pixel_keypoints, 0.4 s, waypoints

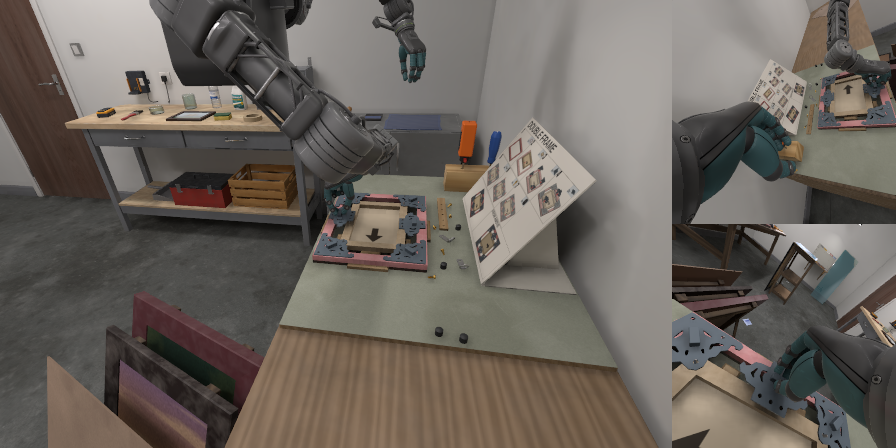R 9 -40 1004, 3 85 53, -98 -8 18, 7, tips 15 34 124, 24 56 125, 7 56 125, -10 43 56. L 240 -482 1155, 5 85 52, -40 -46 80, 25, tips 15 -27 124, 23 -66 126, 6 -67 126, -10 -40 66. Base. Camera 1392, -5 -85 -52

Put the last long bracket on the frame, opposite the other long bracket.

R501425505505482507499481505t502516495i498492497m499492497r500500500 L574219500567279503576281497t500500501i500499500m500500500r500500500 B500500500
